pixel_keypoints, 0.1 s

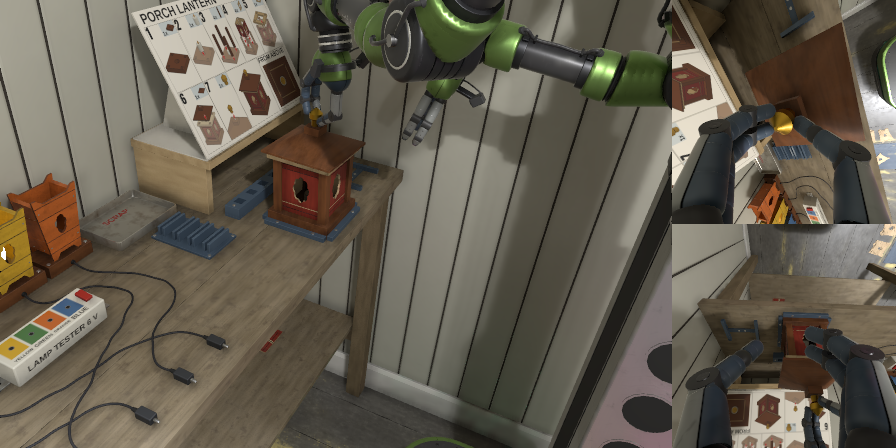R 158 -187 1129, -39 71 58, -30 50 -81, 46, tips 0 -32 146, 12 31 146, -12 31 147. L -37 -216 1113, -27 59 76, 49 77 -41, 19, tips 0 18 144, 12 -17 146, -12 -18 145. Base. Camera 668, 6 -83 -55

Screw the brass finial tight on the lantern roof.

R608280500581350498575366503t500500500i500500500m500500500 L482262494480341501481328499t500481492i500516494m500515495 B500500500
